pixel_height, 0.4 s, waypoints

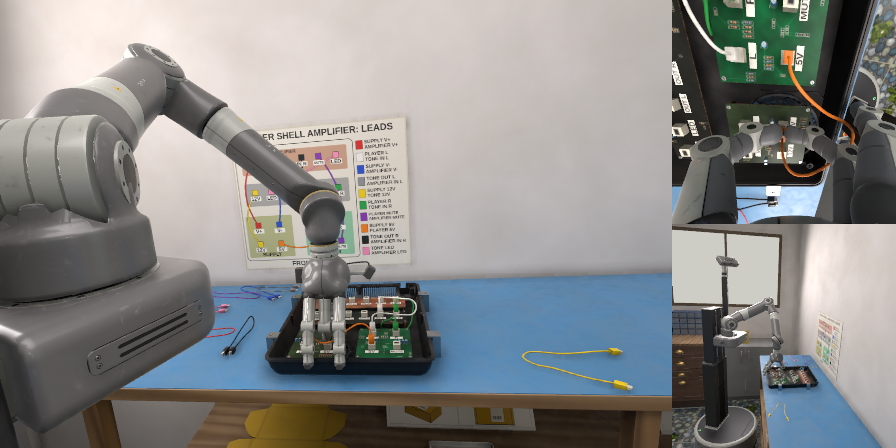R -42 385 732, -1 100 -3, -13 -3 -99, 1, tips 0 -14 158, 30 95 176, 0 10 160, -30 94 176. Base. Camera 437, -2 19 98, 100 8 0

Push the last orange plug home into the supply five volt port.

R332339041500500500499t500516490i500500500m500474482r500500500 B500500500
